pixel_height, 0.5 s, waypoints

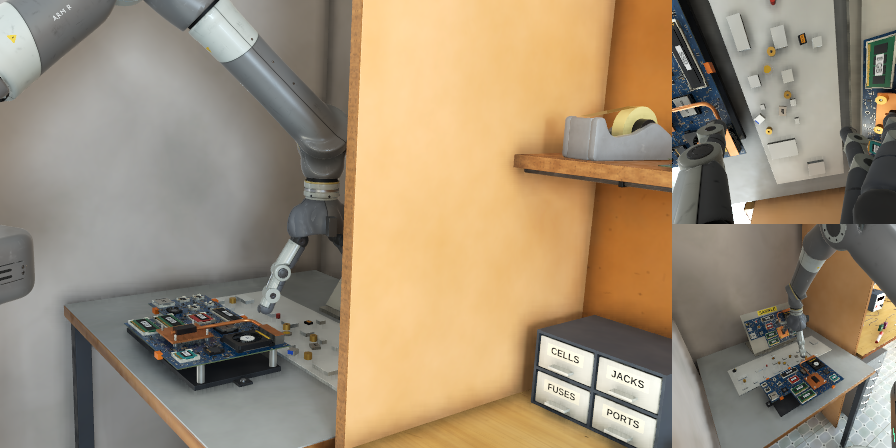R -18 341 1138, 0 100 0, 94 0 33, 152, tips 0 -92 177, 30 124 157, 0 90 179, -30 125 157. Base. Camera 437, 1 18 98, 100 -4 0

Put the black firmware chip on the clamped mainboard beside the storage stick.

R317297094500504500468t500518499i500500500m500477499r500500500 B500500500
